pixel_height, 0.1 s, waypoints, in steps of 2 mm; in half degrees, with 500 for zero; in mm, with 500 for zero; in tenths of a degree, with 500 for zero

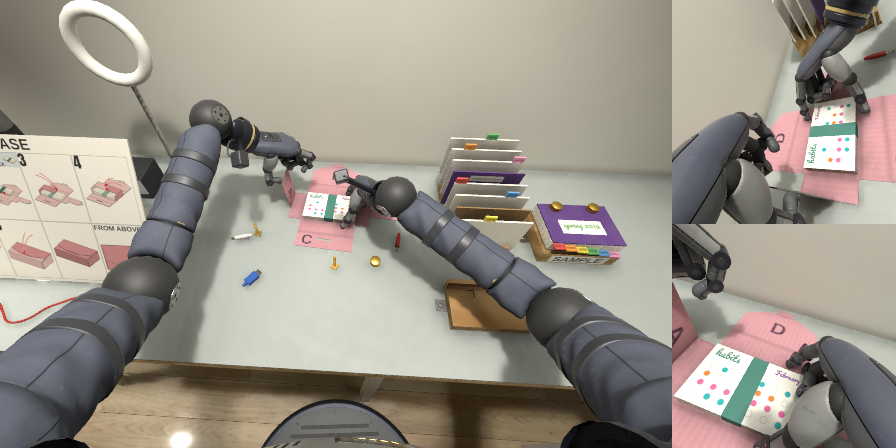R 27 594 488, -42 91 5, 13 0 99, 61, tips 15 -5 124, 15 98 125, 6 43 74, -10 40 66, -21 39 60. L -102 527 521, 13 99 1, -90 12 -42, 30, tips 16 -16 107, 16 -78 107, 6 -44 74, -10 -40 66, -21 -39 59. Base. Camera 1408, 0 81 59, 100 0 0

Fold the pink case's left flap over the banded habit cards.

R345208405500500499485t500503500i500500501m500500500r500500500l500500500 L284177440498483493500t500500500i500501500m500500500r500500500l500500500 B500500500
